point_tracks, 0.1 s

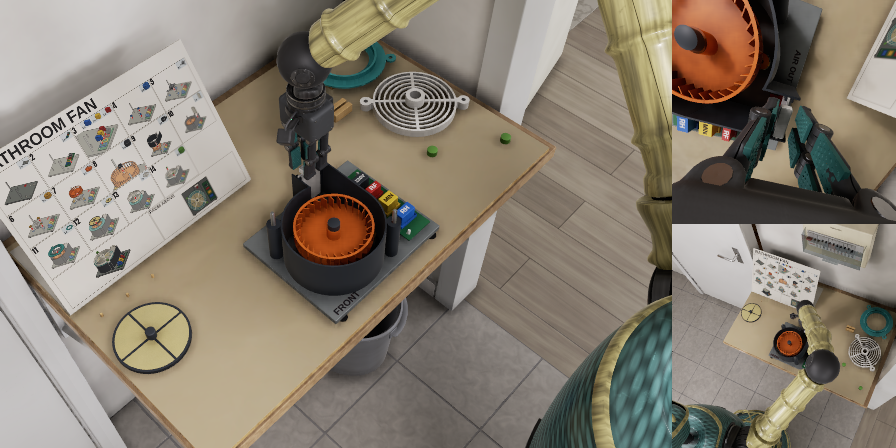R -50 -114 1357, -1 60 80, -72 -56 41, 24. Base. Camera 2008, 0 -60 -80
0: (305.6, 110.5, 1.261)
1: (315.9, 165.3, 1.348)
2: (298.5, 152.5, 1.366)
base: (0.000, 0.000, 0.000)

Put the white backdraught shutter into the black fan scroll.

0: (305.5, 109.6, 1.258)
1: (316.8, 165.2, 1.344)
2: (297.6, 151.0, 1.364)
